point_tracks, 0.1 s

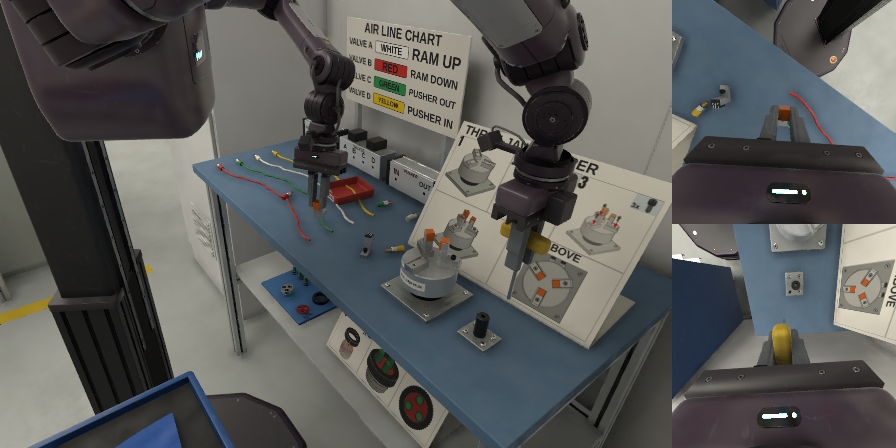R 257 47 630, 0 86 51, 80 -31 51, 17. L -41 -50 1015, -8 94 34, -90 -22 38, 15. Base. Camera 581, 0 -86 -51
0: (538.5, 178.6, 0.568)
1: (510.7, 261.1, 0.620)
2: (526.4, 251.8, 0.639)
10: (320.3, 147.9, 0.973)
11: (309.7, 199.2, 1.021)
12: (323.6, 202.3, 1.008)
base: (0.000, 0.000, 0.000)

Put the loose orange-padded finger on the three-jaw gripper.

0: (539.0, 178.8, 0.568)
1: (514.7, 259.0, 0.625)
2: (523.1, 254.0, 0.635)
10: (328.9, 142.6, 0.940)
11: (323.5, 197.5, 0.981)
12: (332.7, 198.0, 0.979)
